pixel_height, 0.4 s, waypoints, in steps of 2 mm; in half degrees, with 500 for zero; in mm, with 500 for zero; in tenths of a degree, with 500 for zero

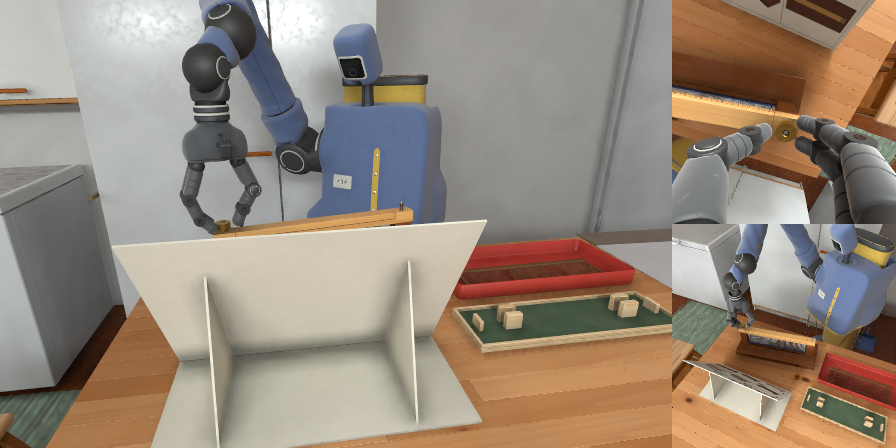R -218 243 735, -1 100 0, -91 -1 -42, 31, tips 0 -27 177, 15 26 178, -15 26 178. Base. Camera 1283, -1 33 94, 100 2 0

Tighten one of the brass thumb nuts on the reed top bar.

R222217520500494500484t500509500i500491500m500491500 B500500500
